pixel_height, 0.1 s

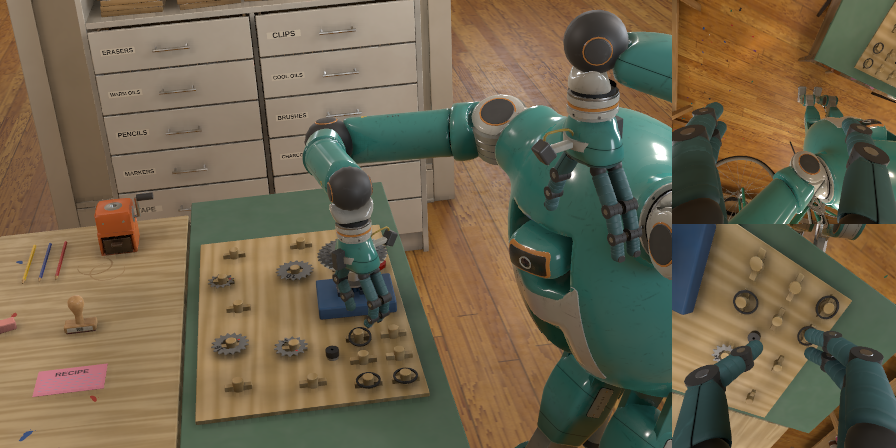R -26 966 1488, 2 100 -1, 61 -2 -79, 46, tips 0 -32 145, 12 30 146, -12 31 146. L 269 622 1127, 0 100 0, -42 0 91, 126, tips 0 75 145, 12 -74 147, -12 -74 147. Base. Camera 1092, -3 47 88, 100 7 0

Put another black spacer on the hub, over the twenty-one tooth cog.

R362322111499507501503t500499500i500502500m500502500 L586221470500500500500 B500500500
